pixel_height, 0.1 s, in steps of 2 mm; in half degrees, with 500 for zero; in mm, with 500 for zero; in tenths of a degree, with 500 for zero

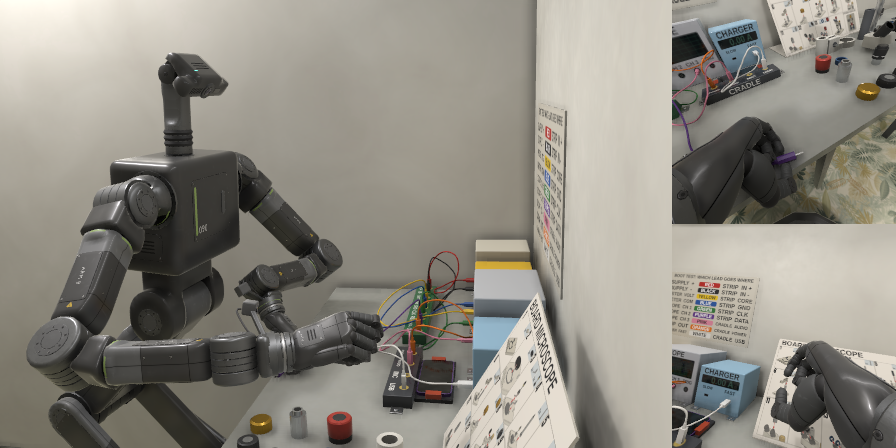R 37 401 920, 72 54 42, 67 -71 -24, 10, tips 18 29 107, 18 64 108, 7 44 74, -10 40 66, -22 39 59. L -149 593 1234, -20 90 -39, -92 -3 39, 8, tips 18 -30 107, 18 -63 107, 6 -43 75, -10 -40 66, -21 -39 60. Base. Camera 1339, -1 21 98, 100 5 0

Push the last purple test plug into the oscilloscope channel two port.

R371347469500500500501t500500500i500500500m500500500r500500500l501500499 L281377371500500500501t500500500i500500501m500500500r500500501l500500500 B500500500
